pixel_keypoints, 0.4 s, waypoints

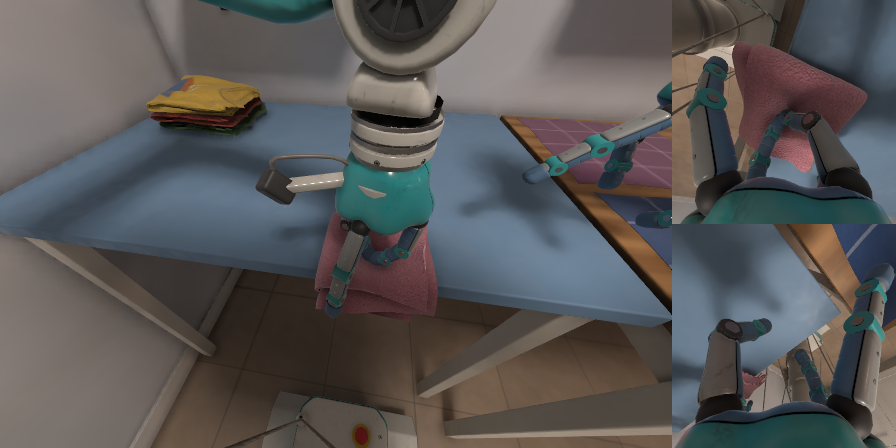R 290 -27 220, -1 69 72, -17 71 -68, 41, tips 0 -27 123, 92 0 112, 0 27 123, -96 0 108. L 41 34 256, 1 69 72, -83 -40 39, 0, tips 0 2 122, 76 0 122, 0 -5 123, -75 0 122. Base. Head 9 46. Camera 1030, 0 -70 -72

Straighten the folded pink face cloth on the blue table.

Rt500500500i504500496m500500500r500500500 L555347376528508436544521432t500478483i500500500m500532472r500500500 B500500500
